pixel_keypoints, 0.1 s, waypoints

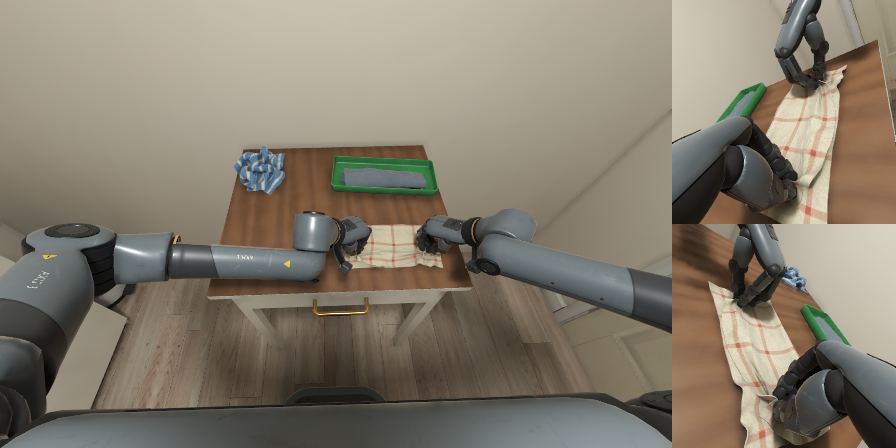R 244 63 719, -4 54 84, -69 -62 37, 0, tips 17 42 121, 24 58 124, 6 56 123, -13 53 121. L 53 67 716, 5 54 84, -73 59 -34, 0, tips 15 -37 124, 24 -50 125, 6 -50 126, -13 -48 121. Base. Head -2 54. Camera 1440, 0 -59 -81

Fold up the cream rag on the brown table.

R608498500595541497586530502t500490502i500504500m500506501r499509500 L518500501515541500520534500t501501499i501490501m500491499r499492500 E499500
